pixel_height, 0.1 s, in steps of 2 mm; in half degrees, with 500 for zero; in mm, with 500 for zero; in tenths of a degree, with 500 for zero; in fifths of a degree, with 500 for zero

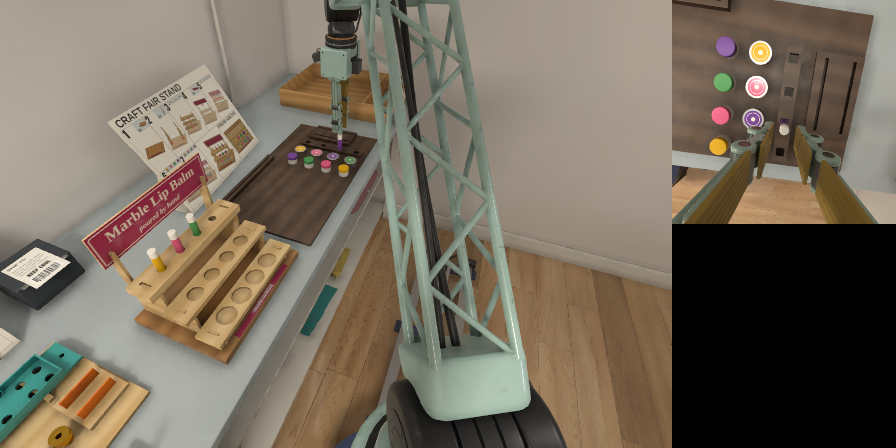R 13 524 1024, 0 100 0, 38 0 92, 33. Base. Head -38 44. Camera 1443, 0 70 72, 100 0 0

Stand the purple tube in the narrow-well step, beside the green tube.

R339122459501500500500 B500500500
